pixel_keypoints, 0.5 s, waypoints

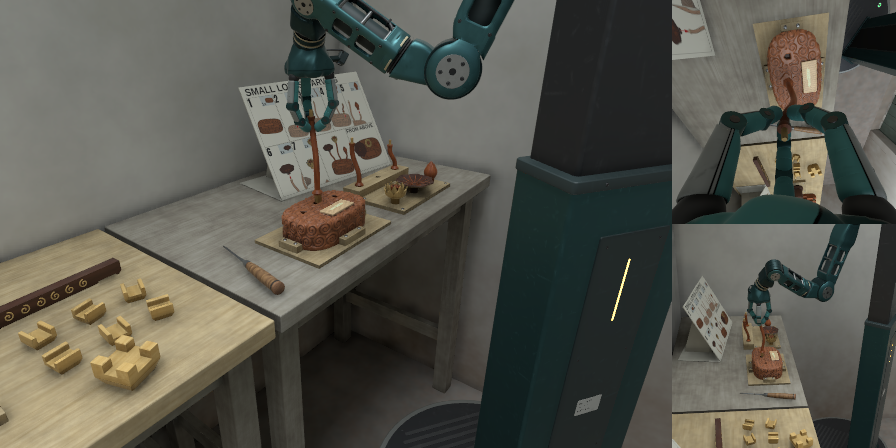R -49 -201 940, 2 92 40, 25 38 -89, 8, tips 0 -11 152, 11 6 152, -11 7 151. Base. Camera 443, -1 -91 -42

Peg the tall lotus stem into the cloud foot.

R472265505475356501476359509t500505498i493498497m507497496 B500500500
